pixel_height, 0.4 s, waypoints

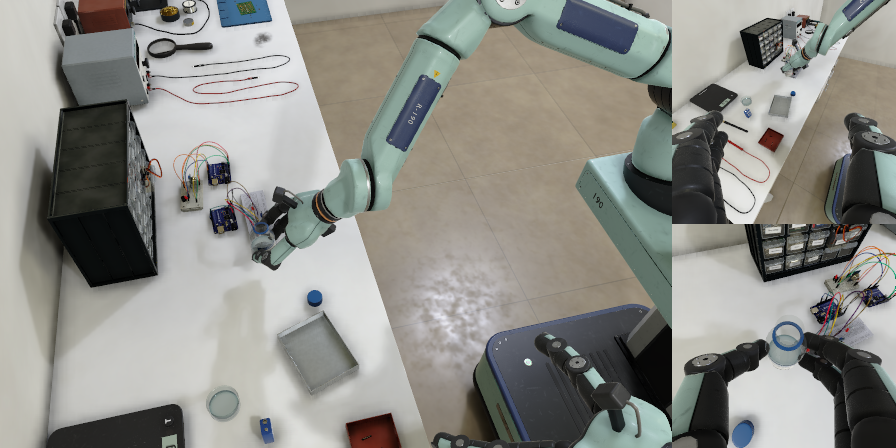R -137 872 654, -66 74 14, 21 0 98, 39, tips 0 -31 176, 15 31 178, -15 30 178. L 192 624 247, -56 57 61, 72 -3 69, 152, tips 0 92 177, 15 -91 178, -15 -91 178. Camera 962, 0 78 63, 100 0 0

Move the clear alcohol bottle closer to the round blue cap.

R310234078500496499486t500514496i500487497m500488497 L504396338500500500500
